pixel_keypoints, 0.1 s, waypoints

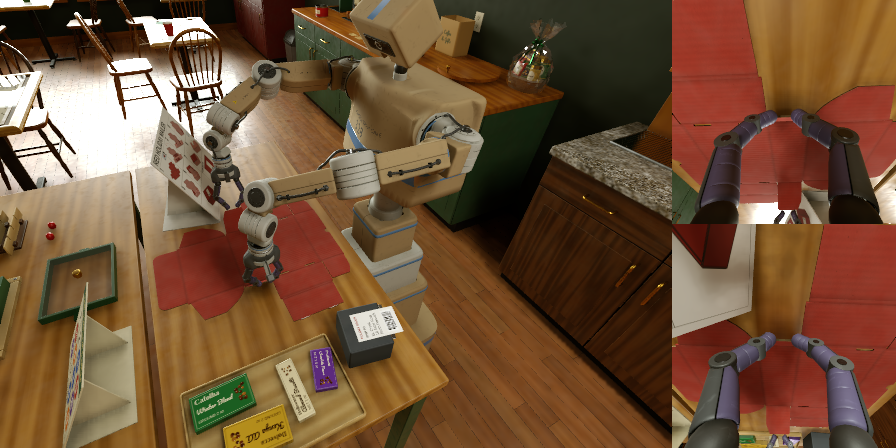R -358 -68 1206, 3 83 55, 90 -26 34, 17, tips 0 -17 147, 0 16 147. L -196 155 957, -9 66 74, -90 27 -35, 15, tips 0 16 146, 0 -16 146. Base. Camera 825, 2 -75 -66

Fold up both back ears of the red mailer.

R392426468395476472402473469t500501500i500498500 L420523520419565520428561517t500498499i500504499 B500500500
